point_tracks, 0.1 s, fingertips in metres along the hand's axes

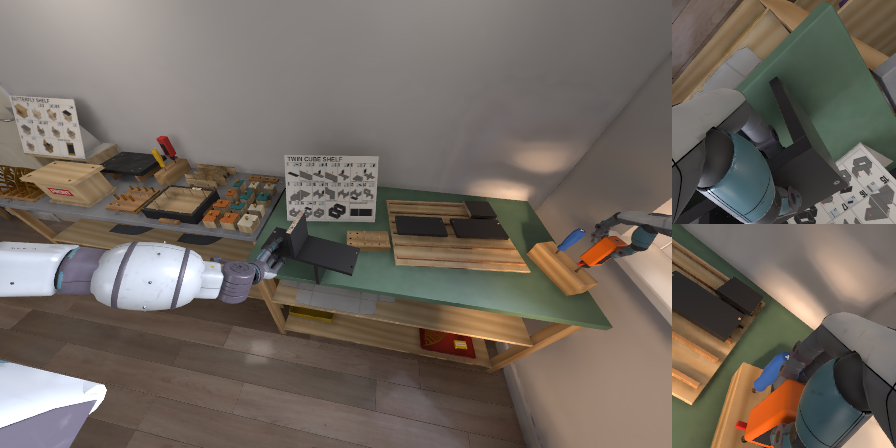R 847 67 699, 2 69 72, 6 -72 69, 35, tips 14 29 152, 31 83 154, 6 87 155. L -202 79 814, 35 -66 66, 0 -71 -71, 10, tips 22 -39 153, 29 -69 155, 6 -70 153. Base. Camera 754, 0 -71 -71
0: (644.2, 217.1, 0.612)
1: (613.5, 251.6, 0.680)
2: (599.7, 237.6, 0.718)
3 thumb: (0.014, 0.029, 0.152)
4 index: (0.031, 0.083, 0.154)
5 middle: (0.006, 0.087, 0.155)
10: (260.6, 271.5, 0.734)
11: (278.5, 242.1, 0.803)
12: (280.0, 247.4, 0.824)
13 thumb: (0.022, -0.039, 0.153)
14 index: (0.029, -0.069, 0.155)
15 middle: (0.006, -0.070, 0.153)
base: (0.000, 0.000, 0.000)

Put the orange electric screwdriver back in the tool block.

0: (641.2, 219.2, 0.618)
1: (609.0, 251.0, 0.691)
2: (599.3, 240.9, 0.719)
3 thumb: (0.025, 0.070, 0.139)
4 index: (0.030, 0.060, 0.146)
5 middle: (0.006, 0.071, 0.150)
10: (260.5, 271.3, 0.734)
11: (278.7, 242.9, 0.806)
12: (279.7, 246.4, 0.821)
13 thumb: (0.025, -0.056, 0.148)
14 index: (0.029, -0.063, 0.152)
15 middle: (0.006, -0.065, 0.151)
